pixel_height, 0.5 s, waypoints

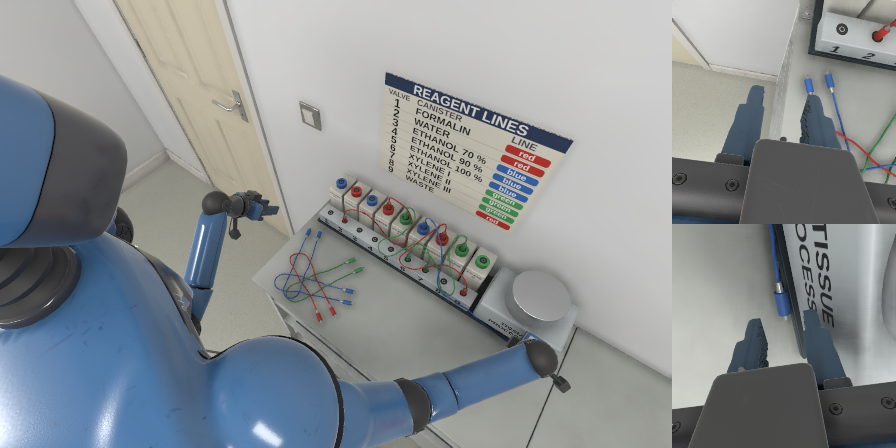R 448 1002 251, 27 91 31, 60 -41 69, 34. L -267 860 674, 41 74 53, 78 0 -62, 34. Base. Camera 1065, -5 82 57, 100 6 0

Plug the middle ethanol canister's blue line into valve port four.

R517348041500500500487 L269206205 B500500500
